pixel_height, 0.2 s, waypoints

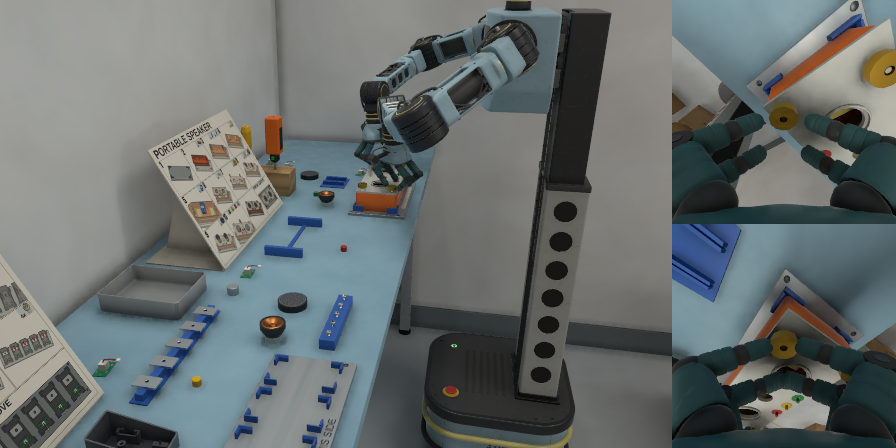R 123 532 1712, 6 99 -13, 91 0 40, 18, tips 19 -17 108, 19 17 109, -19 5 107, -19 -5 107. L 164 529 1513, 11 99 9, -64 0 77, 35, tips 19 26 110, 19 -26 110, -19 -25 109, -19 25 110. Base. Camera 597, 0 39 92, 100 1 0

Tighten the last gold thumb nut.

R377167065500500500486t500507496i500489493m500493494r500508494 L392187068500426500499t500500500i500499500m500500500r500500500 B500500500
